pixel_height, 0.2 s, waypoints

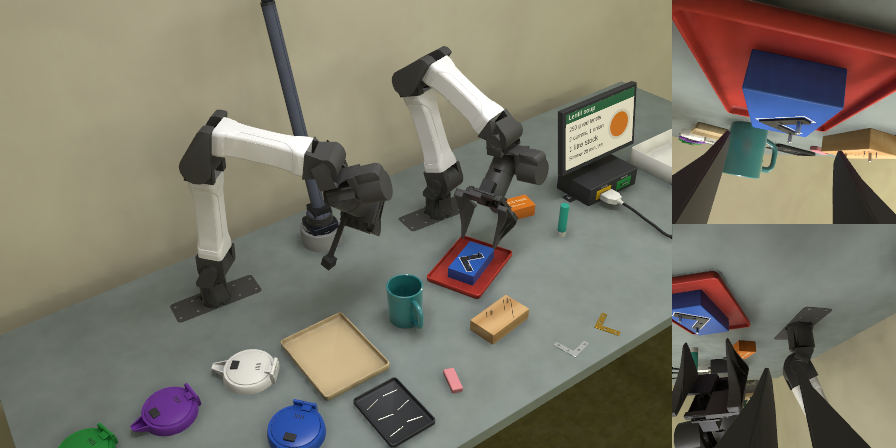R 10 920 1243, 41 68 61, -85 4 53, 19. L 251 1021 1328, -46 65 -61, 81 2 -59, 75. Camera 1086, -4 58 81, 100 7 0

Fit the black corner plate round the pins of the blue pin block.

R372230166500500500500 L480229094500508500499
